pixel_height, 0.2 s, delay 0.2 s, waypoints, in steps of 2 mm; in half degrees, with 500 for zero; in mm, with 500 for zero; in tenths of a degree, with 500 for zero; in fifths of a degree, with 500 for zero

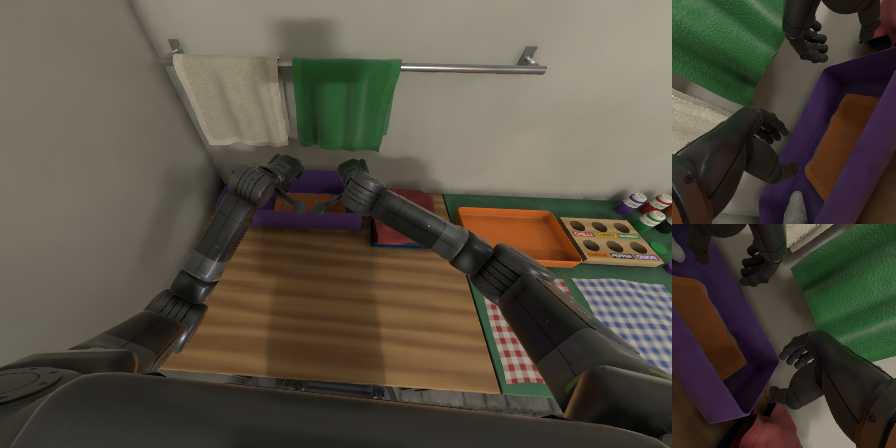R 48 475 496, 23 88 41, -35 -32 88, 45, tips 15 17 124, 21 77 125, 4 77 125, -13 77 122, -28 79 109. L -133 474 512, -15 88 45, -51 32 -80, 45, tips 15 -17 125, 21 -77 125, 4 -77 125, -12 -78 122, -28 -79 109. Base. Head 5 52. Camera 1418, 0 80 60, 100 0 0

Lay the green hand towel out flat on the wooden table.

R356184475507485475499t500500500i500500500m500500500r500500500l500500500 L295180475512515524499t500500500i500500500m500500500r500500500l500500500 B500500500
